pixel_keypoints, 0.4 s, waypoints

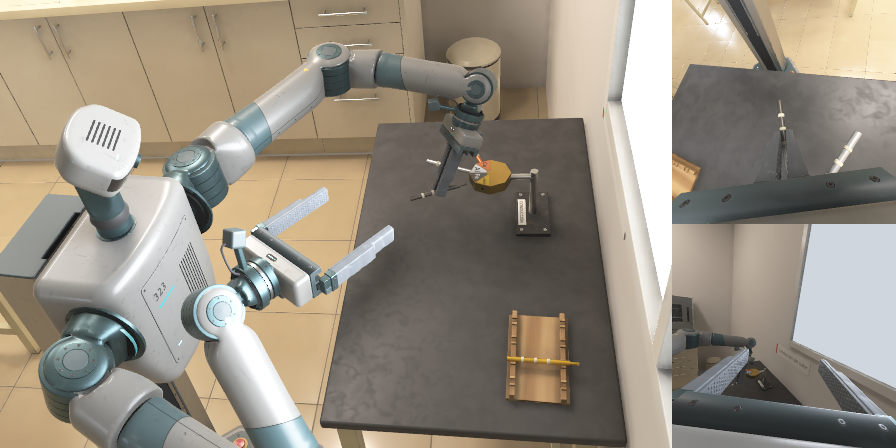R 24 -12 1077, 72 -50 48, 68 43 -59, 128. L 244 -80 1691, -27 85 45, -20 -51 84, 9. Camera 1257, -15 -72 -68

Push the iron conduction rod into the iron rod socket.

R455550500482457500550519500 L623377501604443499606449503
